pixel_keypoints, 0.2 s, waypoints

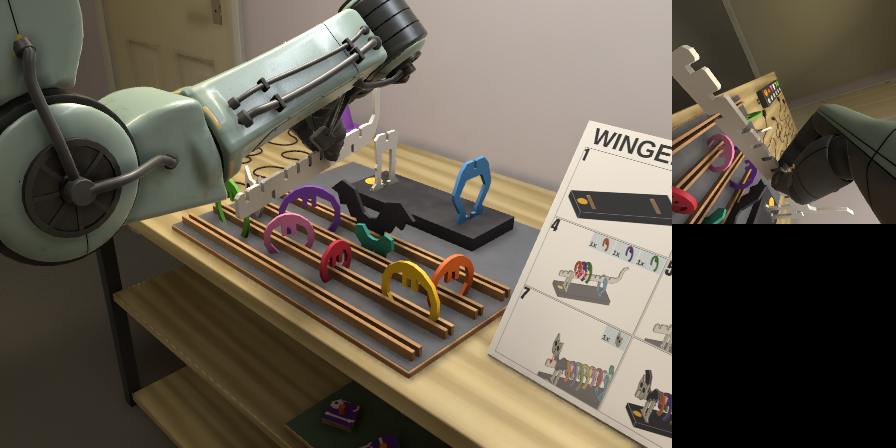R -15 -101 844, 22 51 83, -77 -43 47, 0, tips 19 46 148, 22 65 150, 8 54 76, -14 51 68. Base. Camera 464, -1 -90 -44

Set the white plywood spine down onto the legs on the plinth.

R467279513502379506492370508t504514495i502484494m500500500r500501499 B500500500
